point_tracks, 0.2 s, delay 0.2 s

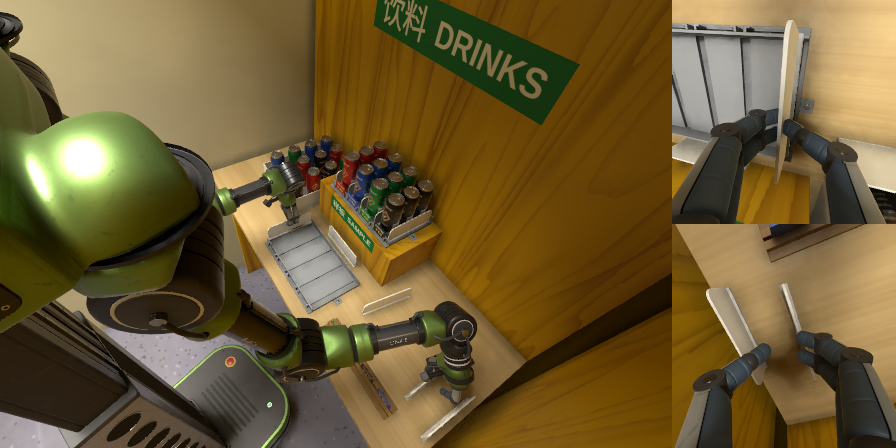R 269 411 849, -6 64 77, -33 -74 59, 27, tips 0 -23 145, 12 22 147, -12 22 147. L -169 -14 1206, 5 77 64, -54 -52 67, 0, tips 0 5 143, 12 -9 146, -12 -8 146. Base. Camera 1010, 6 -64 -77
0: (454.1, 367.4, 0.757)
1: (443.0, 390.6, 0.835)
2: (433.6, 372.0, 0.863)
3: (0.000, -0.023, 0.145)
4: (0.012, 0.022, 0.147)
5: (-0.012, 0.022, 0.147)
10: (284.4, 192.5, 1.129)
11: (288.1, 218.0, 1.212)
12: (290.5, 220.7, 1.199)
13: (0.000, 0.005, 0.143)
14: (0.012, -0.009, 0.146)
15: (-0.012, -0.008, 0.146)
base: (0.000, 0.000, 0.000)

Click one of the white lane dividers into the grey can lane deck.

0: (454.1, 367.4, 0.757)
1: (443.0, 390.7, 0.835)
2: (433.6, 372.0, 0.863)
10: (285.1, 192.1, 1.129)
11: (288.8, 217.6, 1.213)
12: (291.2, 220.4, 1.199)
13: (0.000, -0.029, 0.115)
14: (0.012, 0.024, 0.125)
15: (-0.012, 0.024, 0.126)
